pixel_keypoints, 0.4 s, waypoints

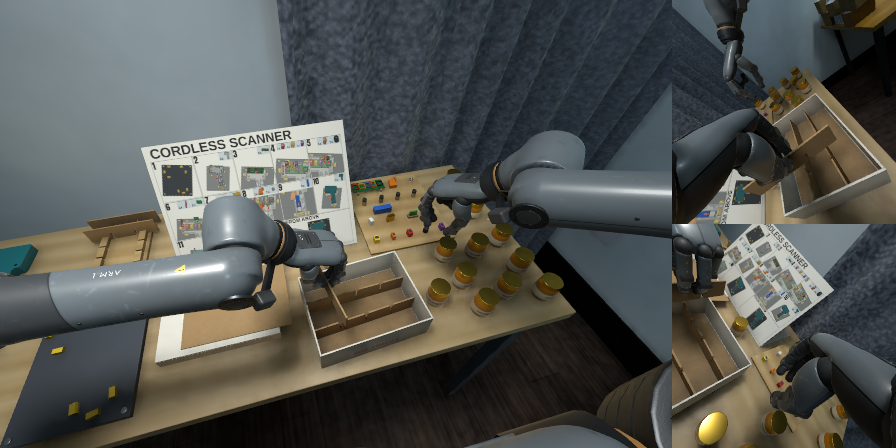R 204 1 597, 0 67 74, -67 -55 49, 24, tips 17 26 123, 25 67 124, 6 67 125, -13 40 66. L -18 102 550, 5 62 79, -91 35 -21, 0, tips 17 -39 123, 24 -54 124, 6 -53 124, -14 -42 56. Base. Camera 611, 0 -67 -74

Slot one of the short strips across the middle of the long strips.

R619428500610507502593491497t500500500i500500500r500500499 L524536519517593515530588513t501487495i499508497m500505498r500500500
